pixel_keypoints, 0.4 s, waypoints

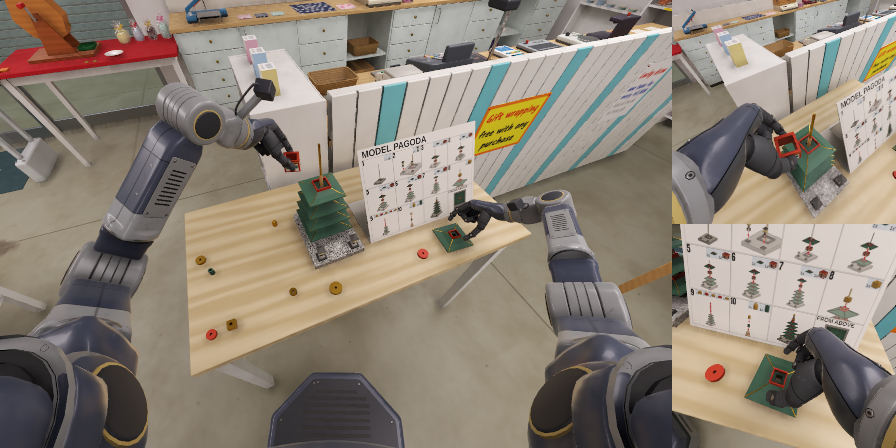R 392 9 777, -47 65 59, -30 -75 59, 45, tips 15 6 124, 15 87 126, 6 44 74, -10 40 66, -21 39 60. L -105 -152 566, 50 48 72, 12 78 -61, 19, tips 15 -23 124, 15 -68 126, 6 -45 63, -10 -42 56, -22 -42 51. Base. Camera 680, 0 -61 -79

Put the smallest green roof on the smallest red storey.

R653463500626512504616493497t500500500i501500500m500500500r500500500l500500500 L444287445479358481476350463t501485497i502514496m500500500r500500500l500500500 B500500500
